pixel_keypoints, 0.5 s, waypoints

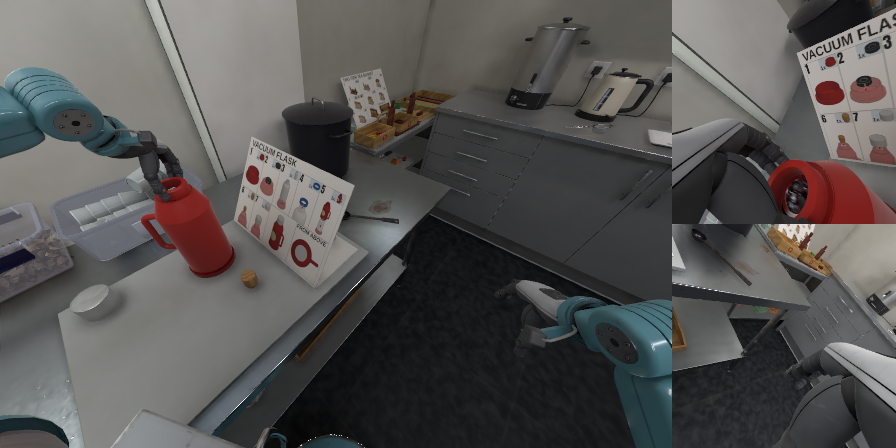R 347 191 455, 0 73 68, 25 -66 71, 96, tips 15 -12 123, 21 106 124, 4 106 125. L -373 -87 516, 0 73 68, 17 67 -72, 60, tips 16 -9 124, 21 -84 125, 4 -85 125. Base. Head 14 43. Camera 573, 0 -73 -68

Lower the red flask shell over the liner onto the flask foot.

R710593501681687501664603501 L303364502318452526349434480t503460490i499528495m501515497 B500500500
